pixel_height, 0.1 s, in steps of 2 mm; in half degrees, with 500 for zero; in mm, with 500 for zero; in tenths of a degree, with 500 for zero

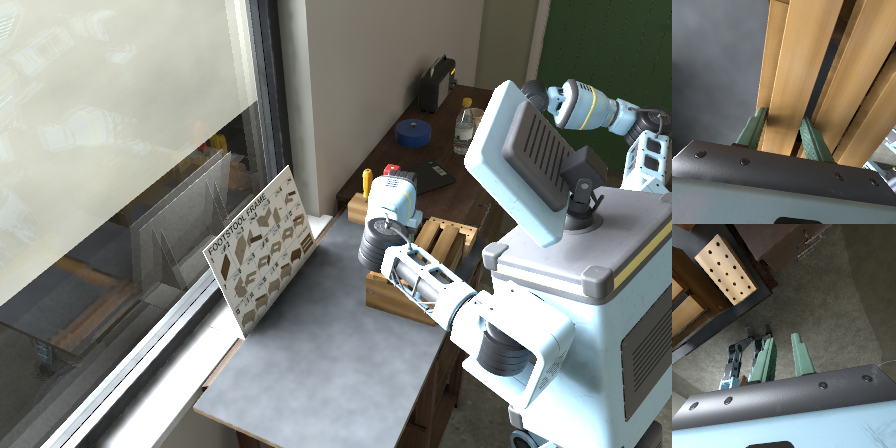R 496 946 1440, 0 100 0, 72 1 69, 22. L 140 1105 1284, 0 100 0, 91 0 -43, 47. Base. Camera 2078, -2 62 78, 100 4 0

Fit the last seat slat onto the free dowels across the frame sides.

R520163565500500500500 L398244487500500500509 B500500500
